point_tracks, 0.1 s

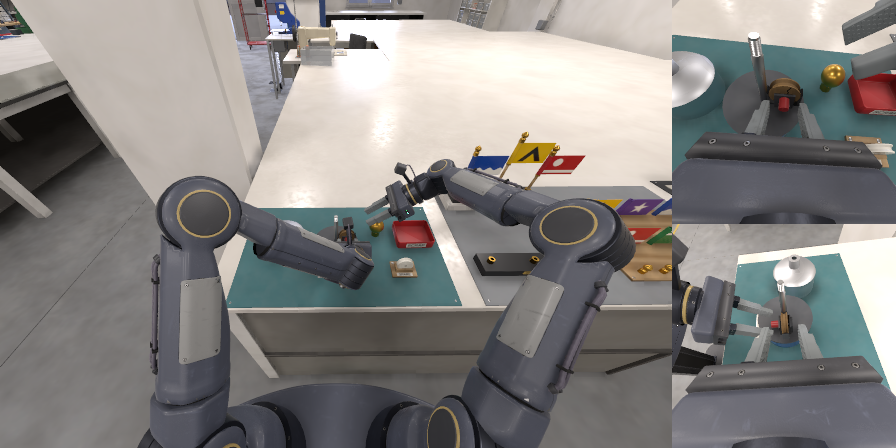R 101 -24 708, -79 44 42, -1 -71 71, 40. L 36 57 731, -1 -17 98, 100 -1 1, 41. Base. Head 0 45. Camera 664, 0 -71 -71
0: (406.2, 195.2, 0.657)
1: (370.2, 221.8, 0.687)
2: (368.0, 208.2, 0.729)
10: (349.3, 253.4, 0.613)
11: (356.5, 241.6, 0.732)
12: (336.7, 241.8, 0.731)
base: (0.000, 0.000, 0.000)
head: (-0.001, 0.785)

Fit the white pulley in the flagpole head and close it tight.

0: (406.3, 195.2, 0.657)
1: (370.2, 221.9, 0.686)
2: (368.0, 208.2, 0.729)
10: (348.9, 252.2, 0.624)
11: (354.0, 240.8, 0.743)
12: (338.7, 240.9, 0.742)
head: (0.002, 0.784)
